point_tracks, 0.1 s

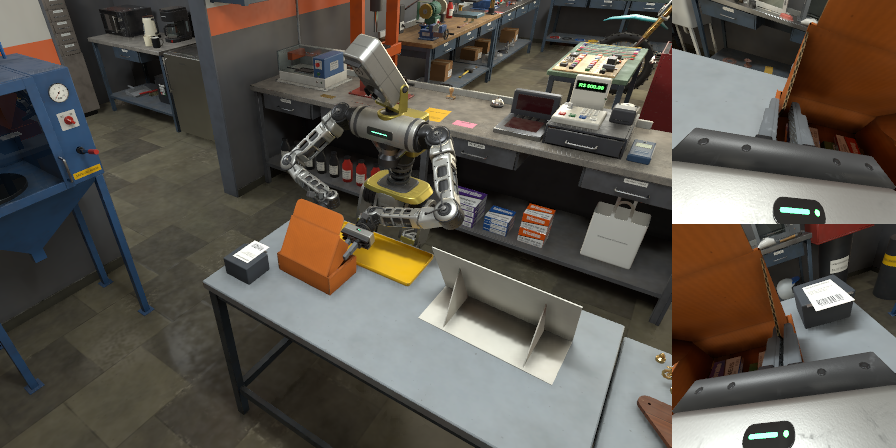R -146 36 1684, -62 63 -47, -76 -32 57, 2. L 24 107 1573, -57 65 -50, -81 -33 48, 16. Base. Camera 1883, -3 -83 -56
0: (316.4, 212.5, 1.740)
1: (297.9, 233.6, 1.678)
2: (293.6, 231.6, 1.691)
10: (360.4, 230.8, 1.633)
11: (337.6, 251.8, 1.582)
12: (346.0, 255.6, 1.564)
base: (0.000, 0.000, 0.000)

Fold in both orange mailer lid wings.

0: (316.5, 212.6, 1.740)
1: (297.7, 233.5, 1.678)
2: (293.9, 231.7, 1.690)
10: (362.3, 227.6, 1.643)
11: (340.0, 248.6, 1.590)
12: (348.5, 252.2, 1.573)
